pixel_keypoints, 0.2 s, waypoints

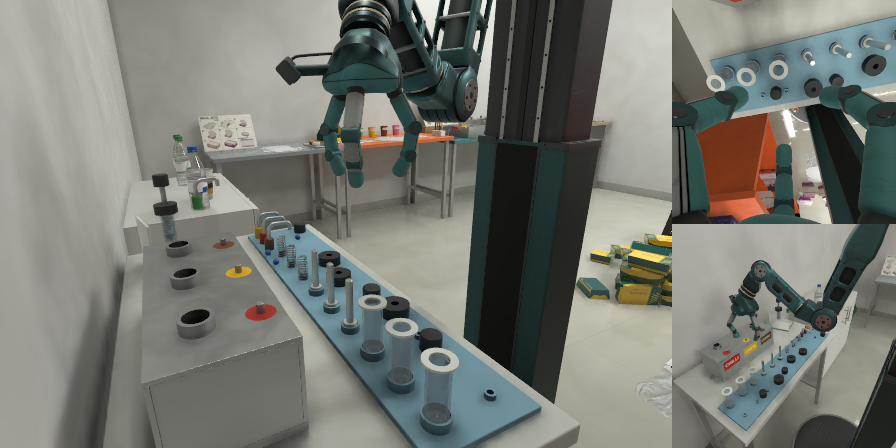R 37 -72 500, 4 95 31, 28 -31 91, 76, tips 0 -47 153, 40 23 153, -40 23 153. Base. Camera 376, -4 -95 -31

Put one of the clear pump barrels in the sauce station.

R526279506519438502535416509t500500500i500500500m500500500 B500500500
